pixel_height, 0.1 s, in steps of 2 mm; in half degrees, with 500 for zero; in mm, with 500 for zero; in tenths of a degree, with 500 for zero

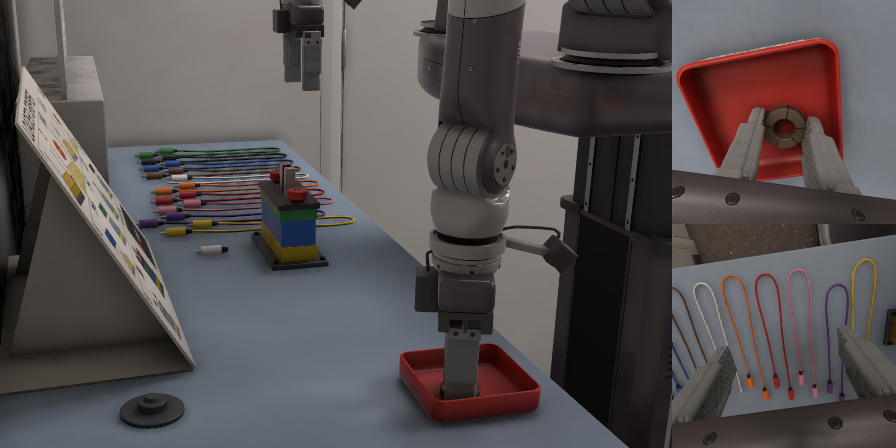R -55 205 1492, 0 100 0, 33 0 -94, 94. L 125 397 770, 0 100 0, -10 0 -99, 36. Base. Camera 1264, 0 29 96, 100 -1 0

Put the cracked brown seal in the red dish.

R301078530 L458383433500500500519 B500500500
